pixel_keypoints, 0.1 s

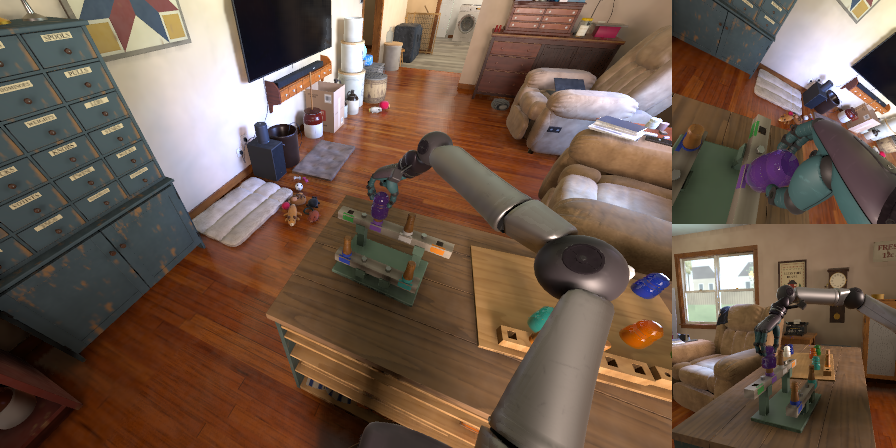R 139 -75 799, 1 71 70, -70 -50 51, 45, tips 16 18 124, 24 78 125, 6 78 125, -10 40 66, -22 39 60. Base. Camera 735, 0 -72 -69

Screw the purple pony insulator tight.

R549411500548469501541456498t502533490i498482496m499483495r500500498l501501498 B500500500
